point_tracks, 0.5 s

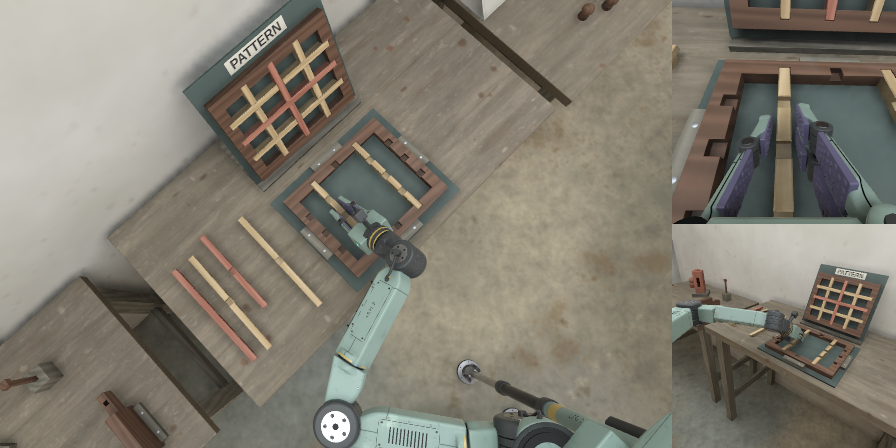R 13 -35 1154, -56 -45 70, 71 -69 12, 25. Base. Camera 1162, 0 -20 -98
0: (369.4, 231.1, 1.070)
1: (334.0, 215.2, 1.151)
2: (346.6, 202.9, 1.156)
base: (0.000, 0.000, 0.000)

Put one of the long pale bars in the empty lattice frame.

0: (346.0, 242.5, 1.013)
1: (308.6, 226.7, 1.093)
2: (326.0, 210.2, 1.100)
